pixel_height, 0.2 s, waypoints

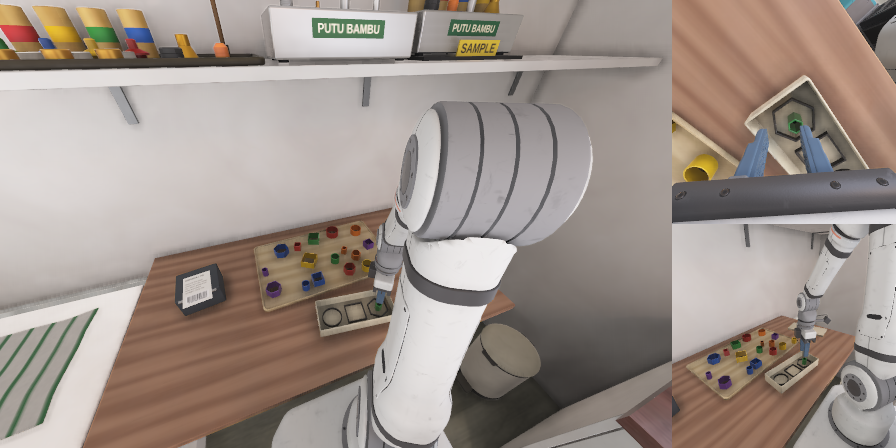R 136 580 400, 0 100 1, -32 1 -95, 35. Base. Camera 645, 0 62 79, 100 0 0

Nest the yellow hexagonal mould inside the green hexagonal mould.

R383279072499509500503 B500500500
